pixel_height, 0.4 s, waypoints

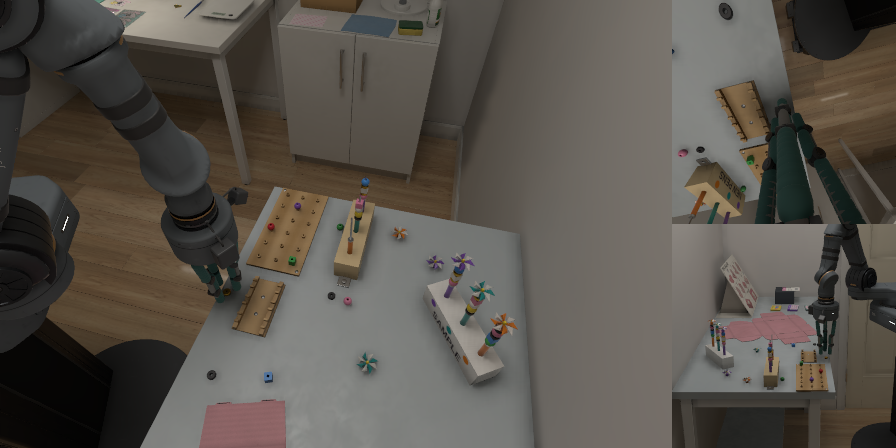R -198 613 363, 0 100 -1, -97 -1 -26, 26. Base. Camera 647, 1 77 64, 100 -1 0

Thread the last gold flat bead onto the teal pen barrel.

R224287018501500500500 B500500500
